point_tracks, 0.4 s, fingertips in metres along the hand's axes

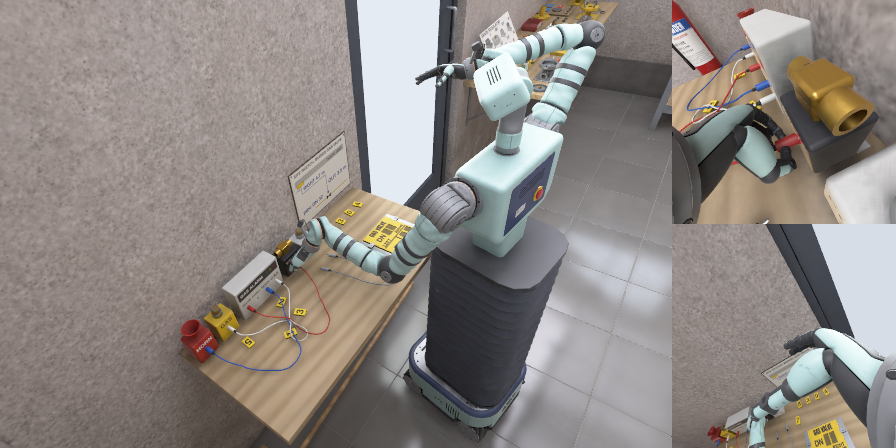R 284 -438 1307, -81 57 -14, -44 -44 79, 81, tips 13 -10 103, 18 89 104, 3 90 105. L -146 156 1561, -17 44 88, 53 -72 46, 2, tips 12 -30 89, 15 -50 91, 5 -38 53. Base. Camera 1186, -11 -73 -67
0: (457.1, 61.4, 1.324)
1: (437.3, 84.3, 1.268)
2: (417.4, 78.6, 1.347)
3 thumb: (0.013, -0.010, 0.103)
4 index: (0.018, 0.089, 0.104)
5 middle: (0.003, 0.090, 0.105)
10: (298.5, 253.1, 1.455)
11: (297.2, 263.0, 1.566)
12: (293.8, 267.5, 1.556)
13 thumb: (0.012, -0.030, 0.089)
14 index: (0.015, -0.050, 0.091)
15 middle: (0.005, -0.038, 0.053)
base: (0.000, 0.000, 0.000)

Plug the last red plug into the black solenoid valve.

0: (455.9, 61.3, 1.327)
1: (436.0, 84.1, 1.271)
2: (416.4, 78.5, 1.350)
10: (298.9, 253.6, 1.454)
11: (297.8, 263.1, 1.566)
12: (294.2, 268.0, 1.555)
13 thumb: (0.012, -0.029, 0.089)
14 index: (0.015, -0.052, 0.091)
